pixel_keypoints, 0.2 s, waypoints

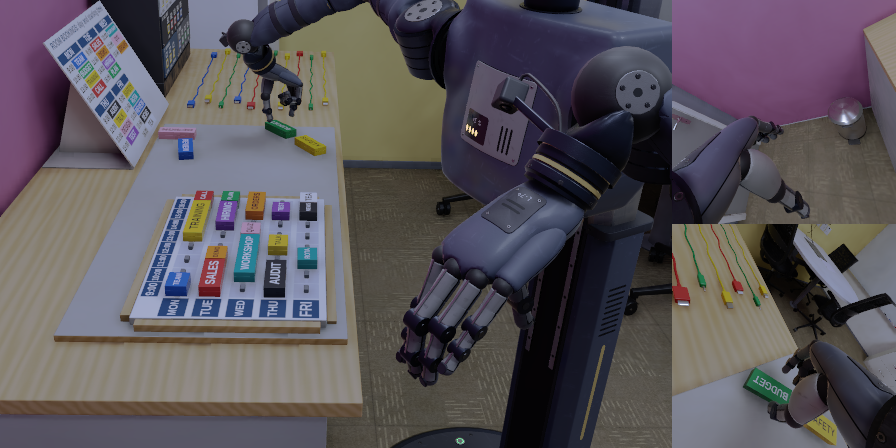R -129 -258 1743, -2 89 45, 77 -27 58, 29, tips 15 16 124, 15 78 125, 7 43 74, -10 40 66, -21 40 59. L 111 91 616, -3 89 46, 88 -20 44, 96, tips 15 12 123, 21 -106 124, 4 -106 125, -13 -107 122, -28 -104 102. Base. Camera 638, 3 -89 -46

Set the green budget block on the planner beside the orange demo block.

R444260501436337501452332501t500501500i500500500m500500500l500500500 L650469499 B500500500
